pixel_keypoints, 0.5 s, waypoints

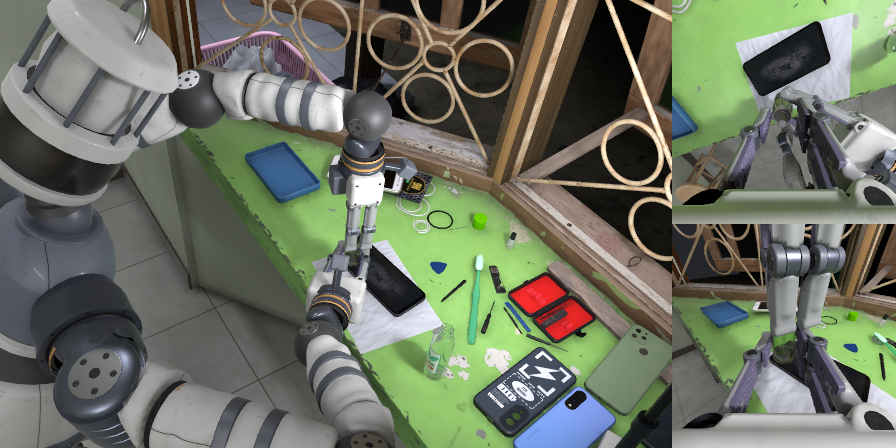R 27 50 1068, 22 -52 82, 97 21 -13, 29. L 32 11 1038, -5 70 71, 21 70 -68, 33. Camera 879, 5 -70 -71

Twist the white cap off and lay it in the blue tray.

R499607500509540498521544502 L524427500520515511517502489
